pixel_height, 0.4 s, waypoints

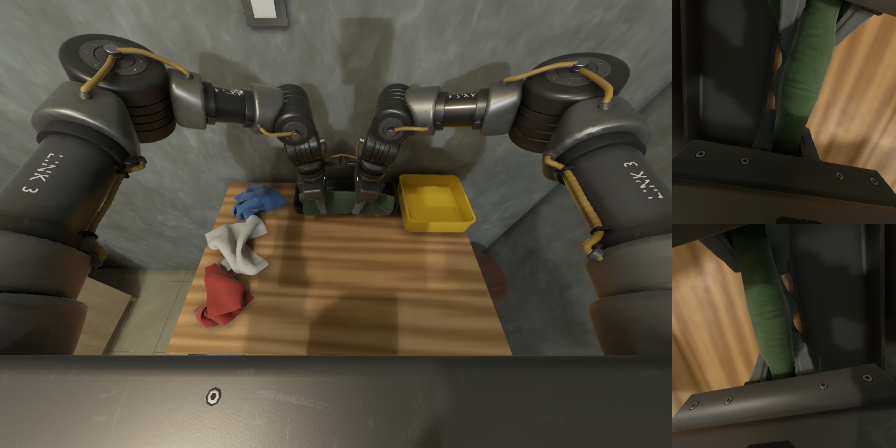R 59 514 423, -18 98 0, 1 0 100, 22. L -36 515 424, 17 99 -1, -1 -1 -100, 23. Base. Head 0 55. Camera 603, 0 82 57, 100 0 0

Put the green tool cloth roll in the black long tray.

R355197076500500500497 L324196074500500500497 B500500500
